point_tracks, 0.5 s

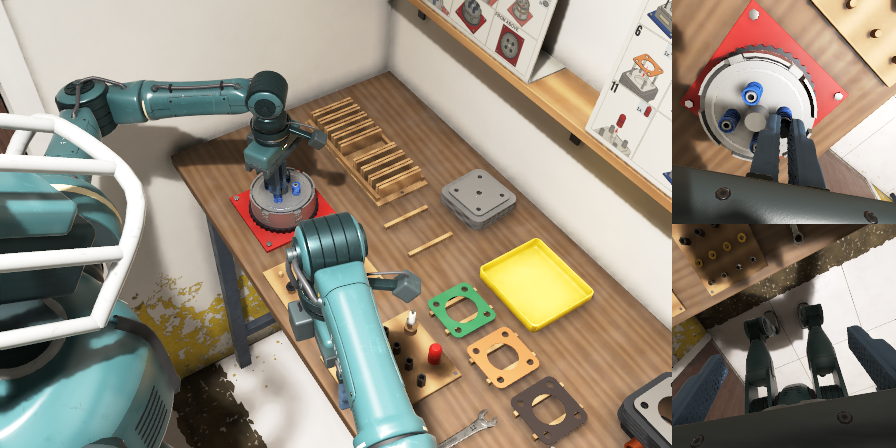R -5 160 870, 0 66 75, 32 71 -63, 110. L -107 -72 1325, 2 66 75, -50 66 -57, 9. Base. Camera 1047, 0 -66 -75
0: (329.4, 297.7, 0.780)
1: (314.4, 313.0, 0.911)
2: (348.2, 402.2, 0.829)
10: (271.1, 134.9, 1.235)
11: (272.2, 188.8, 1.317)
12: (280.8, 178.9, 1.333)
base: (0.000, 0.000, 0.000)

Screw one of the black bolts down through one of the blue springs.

0: (329.3, 297.4, 0.780)
1: (314.2, 312.7, 0.911)
2: (348.0, 401.9, 0.829)
10: (270.7, 135.7, 1.238)
11: (272.0, 187.4, 1.323)
12: (280.4, 182.1, 1.332)
